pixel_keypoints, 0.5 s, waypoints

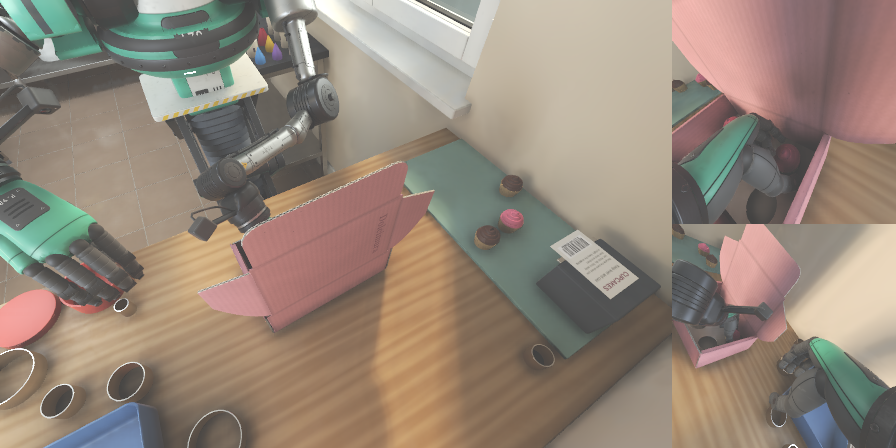R -283 55 390, 11 64 76, 86 31 -39, 40, tips 15 19 124, 21 74 126, 4 74 125, -13 75 122, -28 77 109. L -88 120 541, -6 86 50, -99 -12 8, 36, tips 14 -12 124, 15 -82 125, 6 -43 74, -10 -40 65, -22 -40 58. Base. Camera 1397, 0 -59 -81

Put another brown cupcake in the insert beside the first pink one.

R203467500t500500500i500499499m500500500r500500500l500500500 L446498449432584455465591454t500500500i500500500m500500501r500500501l501501502 B500500500
